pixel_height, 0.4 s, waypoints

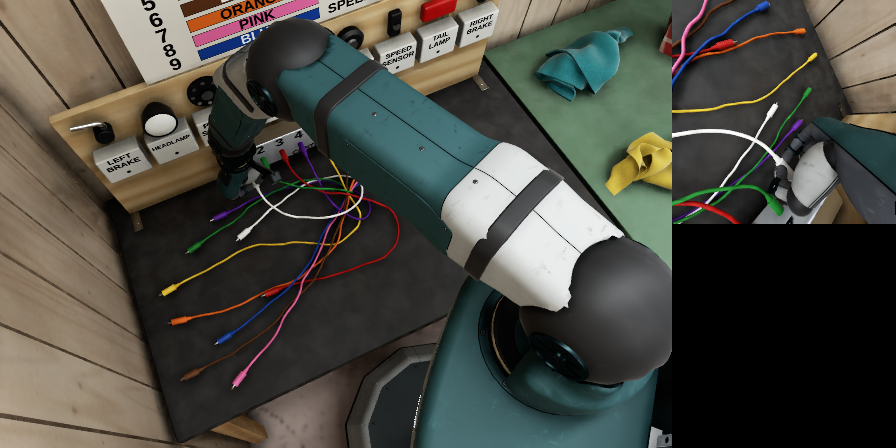R -204 906 547, 36 80 48, -76 55 -35, 0, tips 19 36 106, 19 57 108, 6 45 62. Base. Camera 990, -4 90 44, 100 4 0

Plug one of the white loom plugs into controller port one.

R252179063501499500500t502518489i504482487m500500500 B500500500
